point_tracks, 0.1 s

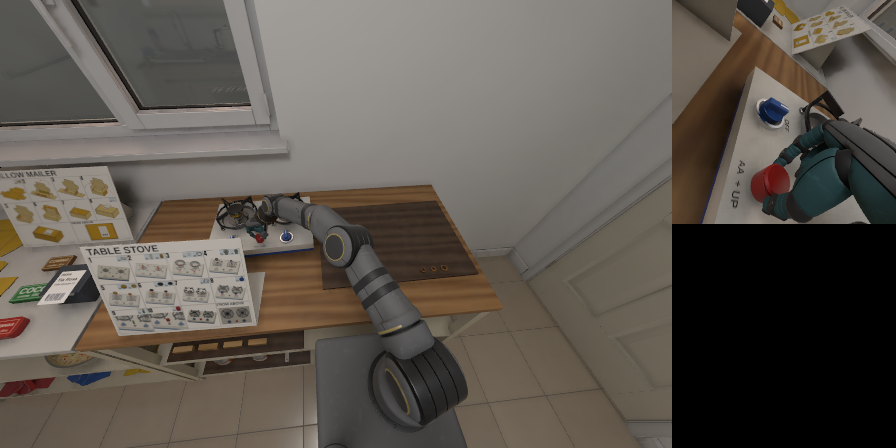R -291 47 844, 0 66 75, -94 -25 22, 14, tips 7 20 105, 17 56 105, 6 37 59. Base. Head -6 49. Camera 754, 0 -66 -75
0: (248.5, 213.4, 0.754)
1: (261.6, 236.6, 0.841)
2: (253.9, 234.3, 0.848)
3: (0.007, 0.020, 0.105)
4: (0.017, 0.056, 0.105)
5: (0.006, 0.037, 0.059)
base: (0.000, 0.000, 0.000)
head: (-0.099, 0.851)

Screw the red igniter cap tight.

0: (248.5, 213.3, 0.754)
1: (260.0, 236.1, 0.842)
2: (255.4, 234.7, 0.846)
3: (0.016, 0.033, 0.102)
4: (0.014, 0.044, 0.102)
